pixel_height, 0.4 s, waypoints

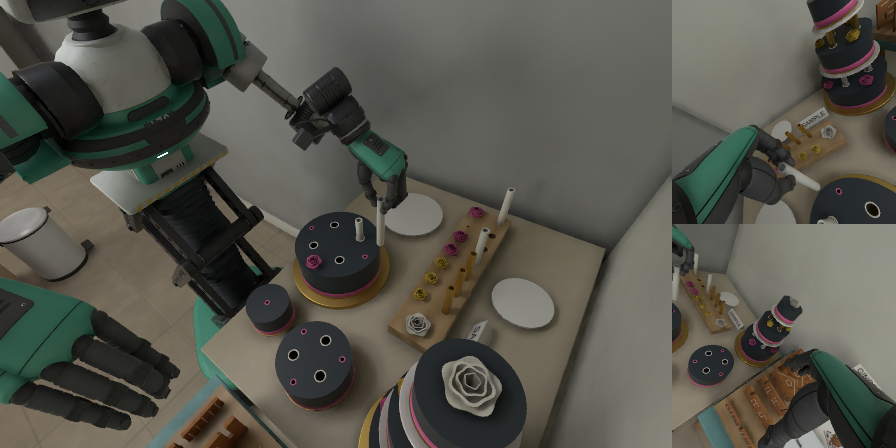R -252 304 128, 0 100 -1, 97 0 -24, 96, tips 15 -12 123, 21 106 124, 4 106 125, -13 107 122, -28 104 102. L 39 433 467, 1 100 0, -83 0 55, 8, tips 15 -33 124, 24 -56 126, 7 -56 125, -10 -41 57, -21 -40 52. Base. Camera 678, -8 71 70, 99 11 0

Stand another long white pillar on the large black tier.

R113363375t500500500 L336209251500507501492t501489497i498506498m500504498r499499499l500499499 B500500500
